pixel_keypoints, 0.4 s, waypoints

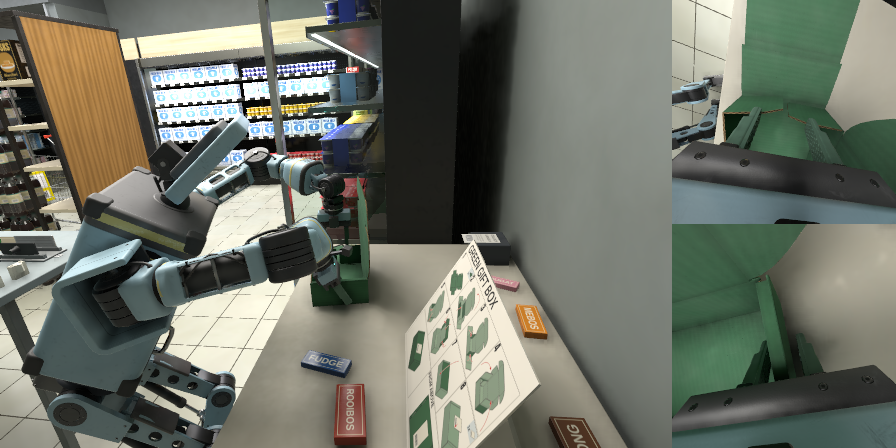R 32 211 1075, 53 79 31, 1 36 -93, 34. L 2 69 1288, 8 93 35, 100 -6 -6, 62. Base. Camera 604, -7 -93 -35

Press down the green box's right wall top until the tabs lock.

R492557496509599494510611502 L497477498513524498487526498 B500500500
